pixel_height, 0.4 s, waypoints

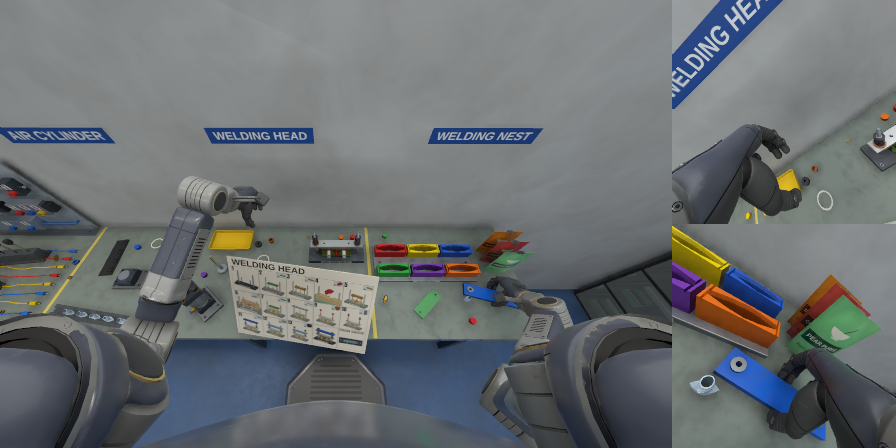R 567 806 260, 0 100 0, 27 0 96, 46, tips 16 16 124, 24 77 126, 7 77 126, -10 43 56, -22 42 51. L -247 537 416, 0 100 0, -1 0 -100, 52, tips 15 -13 124, 24 -80 126, 7 -80 125, -10 -40 66, -21 -39 60. Base. Head 0 54. Camera 821, 0 81 58, 100 0 0

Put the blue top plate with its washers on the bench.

R492294015500500500508t499496500i500505500m500504500r500497508l500498505 L254214284500500500501t500501500i500500500m500500500r500500500l500500500 B500500500
